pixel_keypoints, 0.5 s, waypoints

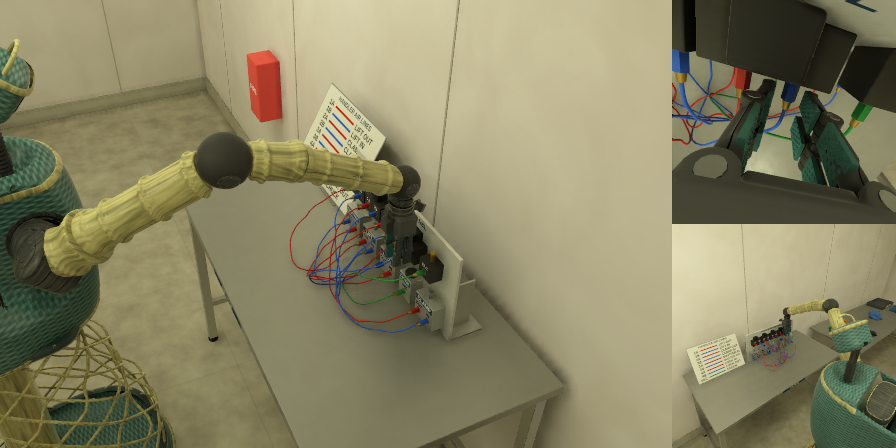R 165 81 1787, 0 79 61, 41 56 -72, 29. Base. Camera 1368, 0 -79 -61

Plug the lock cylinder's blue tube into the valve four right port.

R546474472540522474549538473
